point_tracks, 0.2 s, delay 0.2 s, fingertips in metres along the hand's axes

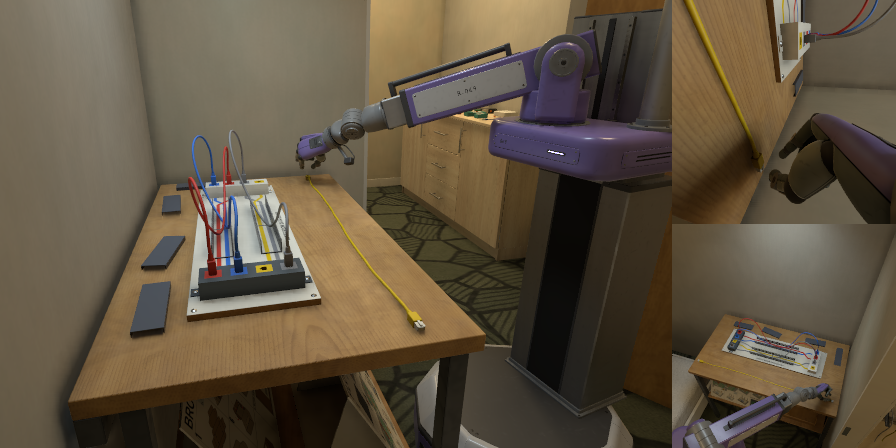R -87 -180 1391, -14 36 92, -98 7 -18, 5, tips 16 31 122, 15 65 123, 7 36 87, -8 31 78, -18 33 70. Base. Camera 349, 0 -94 -35
0: (310.4, 144.7, 1.280)
1: (310.9, 164.7, 1.393)
2: (302.9, 165.0, 1.389)
3 thumb: (0.016, 0.031, 0.122)
4 index: (0.015, 0.065, 0.123)
5 middle: (0.007, 0.036, 0.087)
6 ring: (-0.008, 0.031, 0.078)
7 little: (-0.018, 0.033, 0.070)
base: (0.000, 0.000, 0.000)

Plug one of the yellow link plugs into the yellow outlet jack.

0: (310.4, 147.7, 1.284)
1: (311.0, 167.5, 1.397)
2: (303.0, 167.8, 1.392)
4 index: (0.016, 0.066, 0.123)
6 ring: (-0.009, 0.032, 0.077)
